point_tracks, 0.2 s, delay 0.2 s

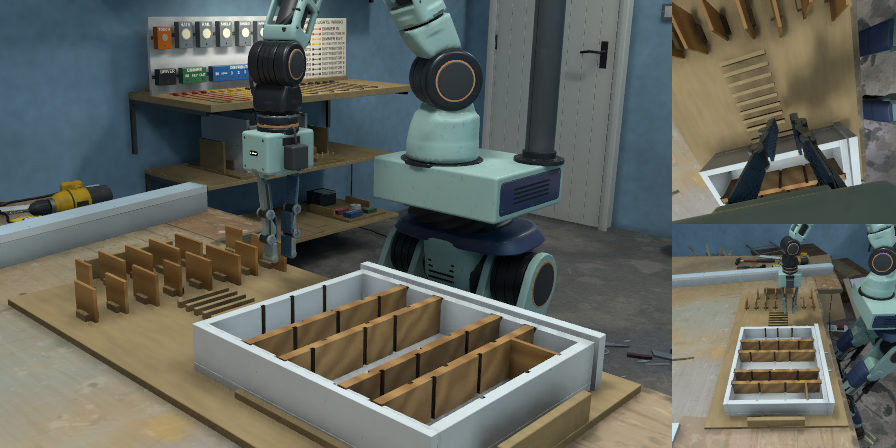R -88 34 1253, -1 97 26, 71 -18 68, 24. Base. Camera 1268, 1 -96 -26
0: (277.6, 169.4, 1.222)
1: (267.8, 247.7, 1.238)
2: (289.1, 242.2, 1.268)
base: (0.000, 0.000, 0.000)

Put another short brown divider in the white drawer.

0: (221.1, 159.7, 1.299)
1: (212.1, 233.4, 1.316)
2: (233.4, 228.6, 1.346)
